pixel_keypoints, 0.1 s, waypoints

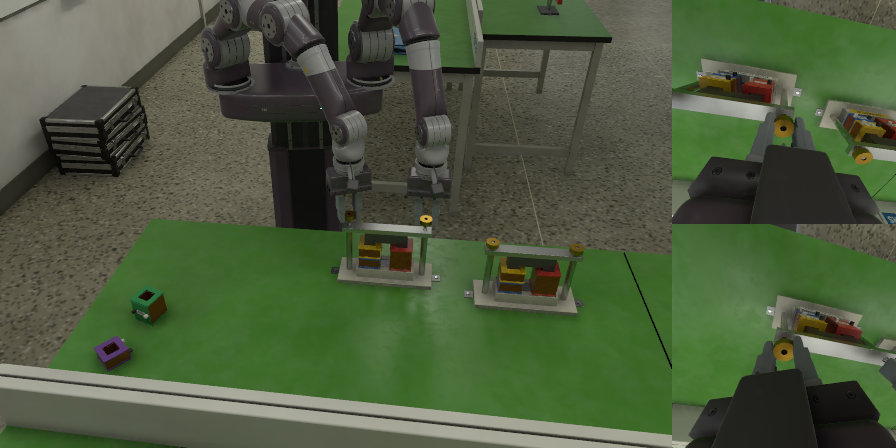R 31 -23 1371, 2 81 58, 96 -17 20, 27. L 209 -13 1349, 2 82 57, 99 8 -15, 27. Base. Camera 948, -2 -82 -58

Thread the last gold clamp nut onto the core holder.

R512421503504490503519486502 L592428502597495503580492502 B500500500
